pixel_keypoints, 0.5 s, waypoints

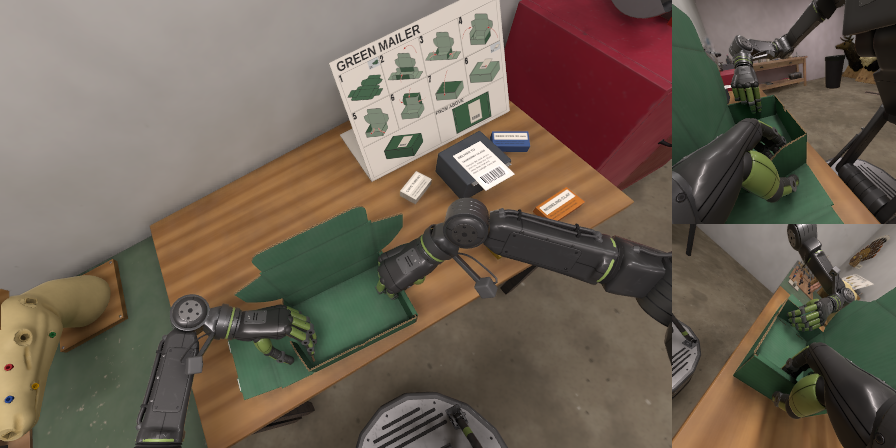R 127 135 689, 4 44 90, -92 37 -14, 8, tips 15 33 125, 24 55 127, 6 56 126, -10 40 64, -21 39 59. L -74 260 668, 54 70 46, -84 51 19, 35, tips 15 -22 124, 21 -72 126, 4 -71 125, -12 -72 121, -28 -74 109. Base. Camera 729, -17 -45 -88

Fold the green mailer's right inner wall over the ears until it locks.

R567565502565595497556599499t503520493i497488495m500491495r500500497l501500497 L415663390444691456464672461t500500500i500500500m500500500r499500501l500501500 B500500500
